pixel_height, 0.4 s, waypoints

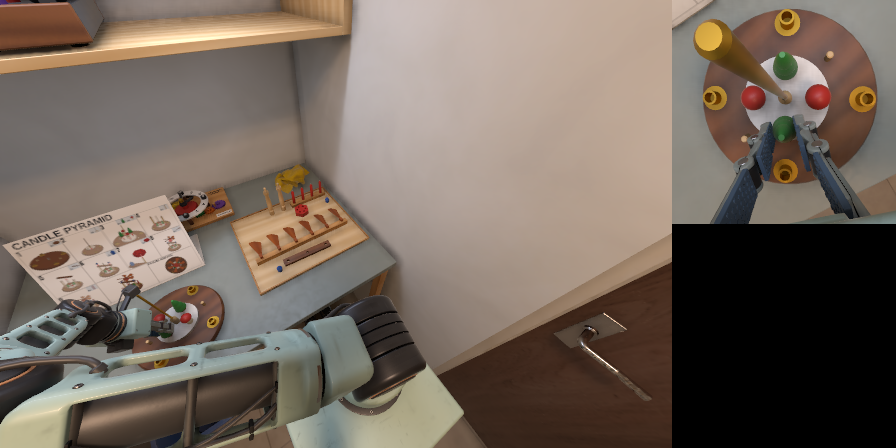R -515 701 207, -7 97 25, 96 0 28, 26. Base. Camera 788, 0 74 67, 100 0 0

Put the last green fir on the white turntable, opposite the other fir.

R162330077500500500496 B500500500
